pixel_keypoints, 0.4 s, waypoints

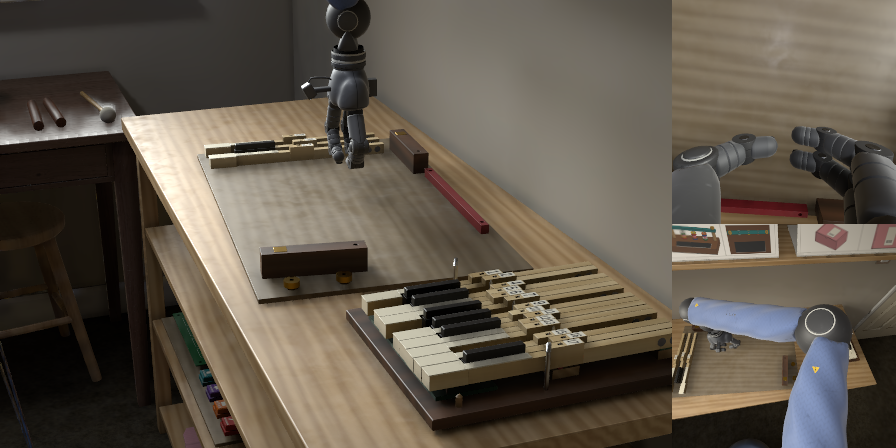R 24 -109 2011, 1 93 37, -25 -35 90, 15, tips 0 -19 159, 15 18 160, -15 18 161. Base. Camera 714, -1 -93 -37

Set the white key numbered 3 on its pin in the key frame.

R480287563484383561479373562i500499500m500500500 B500500500
